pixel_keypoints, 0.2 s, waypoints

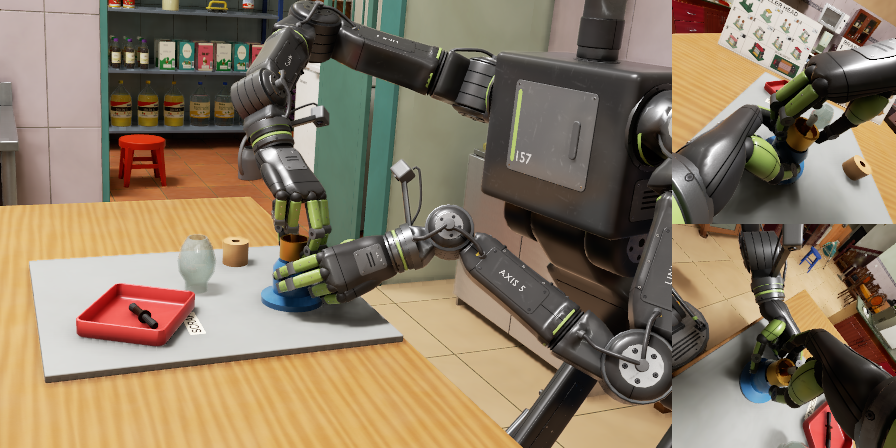R -55 29 1156, -10 96 25, 61 26 -75, 47, tips 15 16 124, 24 77 125, 6 77 125, -10 41 62, -21 39 58. L -53 72 1161, -72 28 64, 61 -19 77, 52, tips 16 -14 125, 24 -81 125, 6 -80 125, -10 -43 56, -22 -42 51. Base. Camera 459, 7 -96 -29

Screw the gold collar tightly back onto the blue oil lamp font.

R465405496438522487484534514i500500500m500500500r500500503l500500502 L524541500475567495449580505t505461489i499520497m499518495r500501500l501500500 B500500500
